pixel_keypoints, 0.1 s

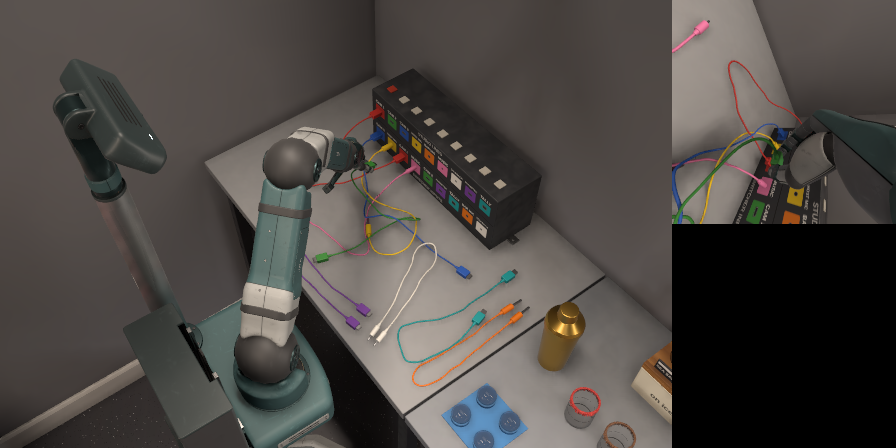R 78 -149 1828, 57 35 74, -36 -70 61, 7, tips 15 31 124, 16 61 126, 7 45 63. Base. Camera 1497, -6 -62 -78

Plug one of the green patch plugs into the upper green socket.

R497364522528388523524380520t501517494i503479492m500500501 B500500500
